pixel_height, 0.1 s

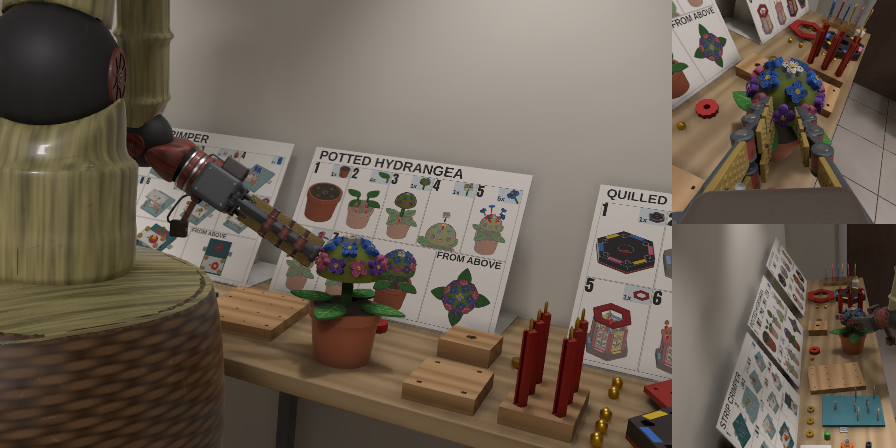R -23 251 1080, 87 49 -7, 5 -22 -97, 23. Base. Camera 412, 2 19 98, 100 -8 0

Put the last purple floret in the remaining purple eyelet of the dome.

R304246161500500500506 B500500500
